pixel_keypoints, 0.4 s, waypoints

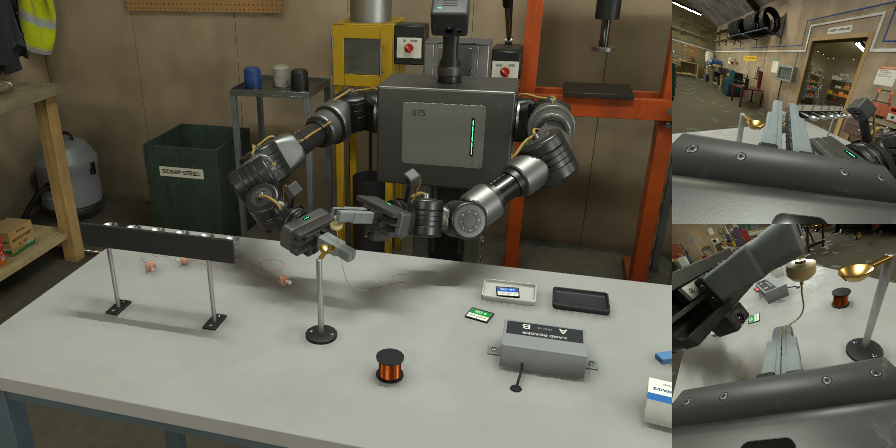R 21 55 1256, 76 43 -49, -64 33 -70, 0. L 8 -16 1207, -79 -2 -61, -57 -32 76, 7. Camera 656, -2 -92 -40

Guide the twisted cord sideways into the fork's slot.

R460509485509552480501558480 L549498481494494478501499482
